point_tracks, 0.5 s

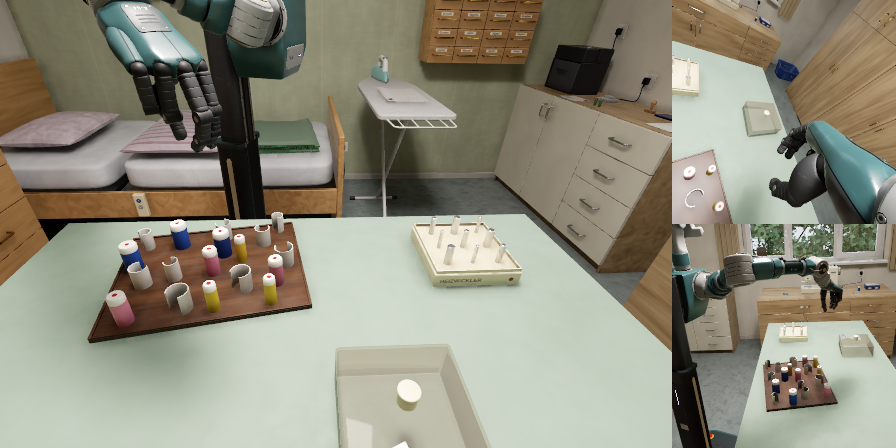R -177 -110 414, -1 84 54, 78 35 -53, 36, tips 15 21 124, 23 72 125, 6 72 125, -10 40 66, -21 39 60. Base. Camera 487, 3 -84 -54
0: (164.8, 18.5, 0.349)
1: (177.9, 128.5, 0.429)
2: (203.3, 138.1, 0.399)
3: (0.015, 0.021, 0.124)
4: (0.023, 0.072, 0.125)
5: (0.006, 0.072, 0.125)
6: (-0.010, 0.040, 0.066)
7: (-0.021, 0.039, 0.060)
base: (0.000, 0.000, 0.000)

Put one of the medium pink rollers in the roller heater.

0: (74.5, 55.5, 0.371)
1: (104.7, 153.2, 0.452)
2: (119.2, 165.2, 0.419)
5: (0.006, 0.073, 0.125)
